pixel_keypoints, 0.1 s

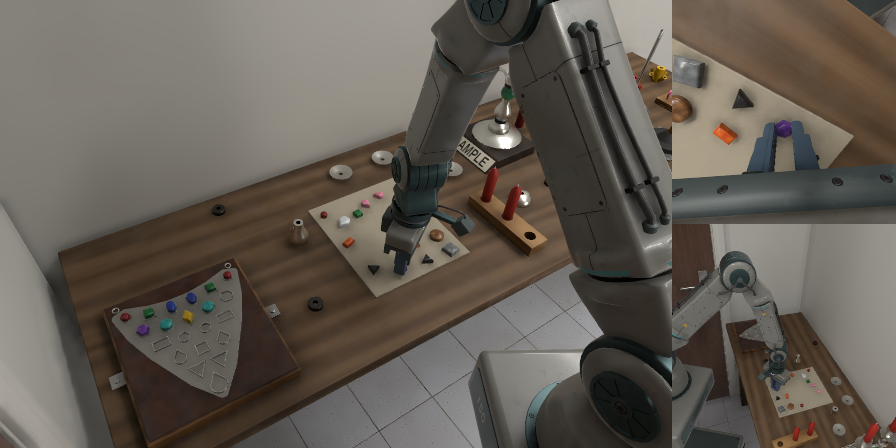R 120 71 949, -3 70 71, -42 64 -64, 16. Base. Camera 746, 2 -70 -71

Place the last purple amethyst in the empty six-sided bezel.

R575483494567548490564559500 B500500500
